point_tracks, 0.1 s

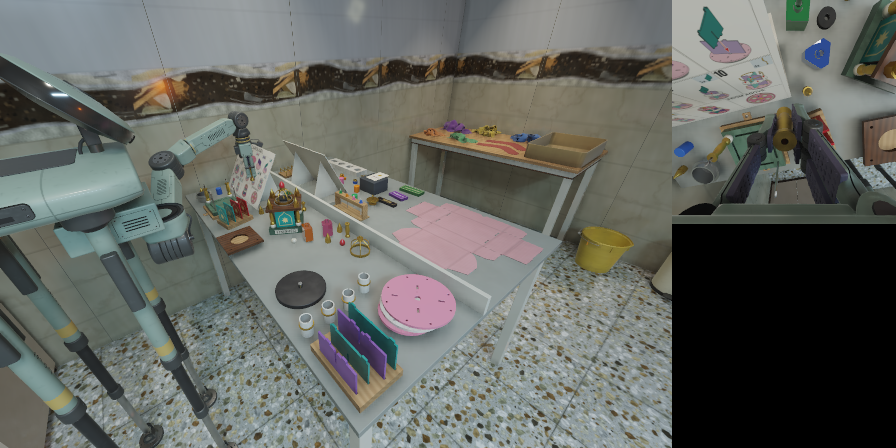R -415 -252 1362, 6 84 54, 40 47 -79, 18. Base. Camera 663, -4 -86 -51
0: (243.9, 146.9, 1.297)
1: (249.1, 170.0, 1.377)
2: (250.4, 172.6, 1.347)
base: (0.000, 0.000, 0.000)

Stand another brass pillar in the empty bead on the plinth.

0: (232.9, 146.9, 1.302)
1: (238.4, 170.4, 1.377)
2: (239.1, 172.3, 1.353)
